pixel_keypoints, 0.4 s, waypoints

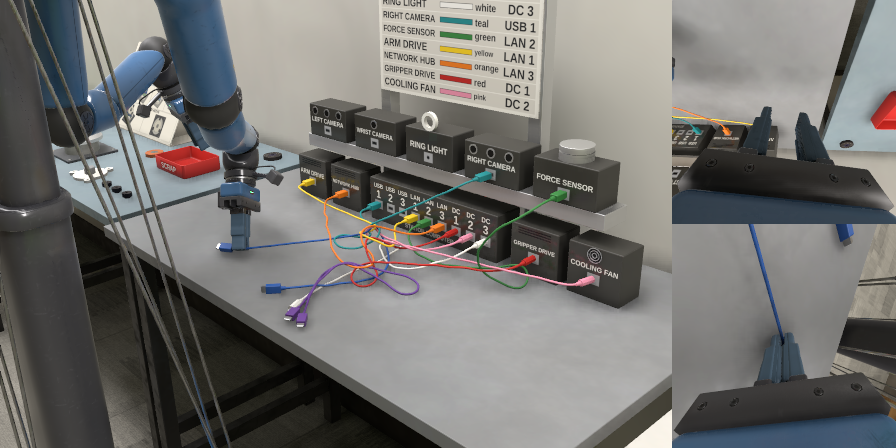R -197 42 1598, 2 99 -15, -33 -13 -94, 5. L -311 -190 1785, 35 80 49, -45 -32 83, 34. Base. Camera 654, -5 -93 -38

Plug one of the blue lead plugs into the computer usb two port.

R404444500408531505400527496 L342308500362372500369380500 B500500500
